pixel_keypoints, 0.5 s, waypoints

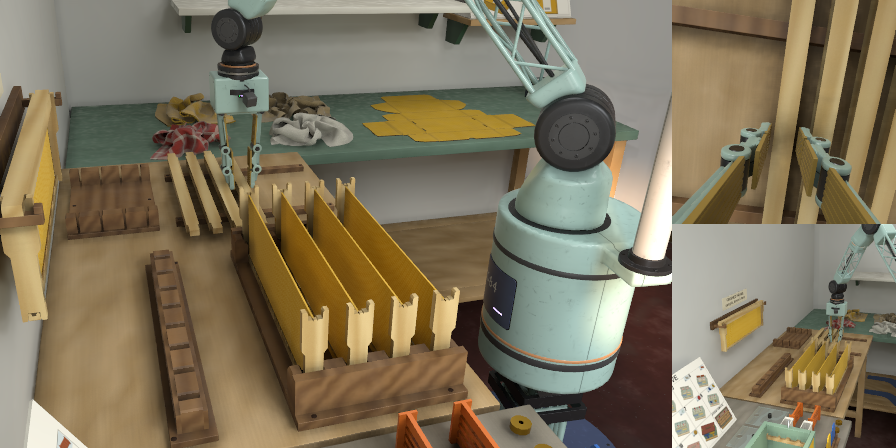R -222 -110 1569, -4 91 42, -95 10 -30, 34. Base. Camera 621, 4 -90 -42

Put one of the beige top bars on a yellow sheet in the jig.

R404355501409429498400431504 B500500500
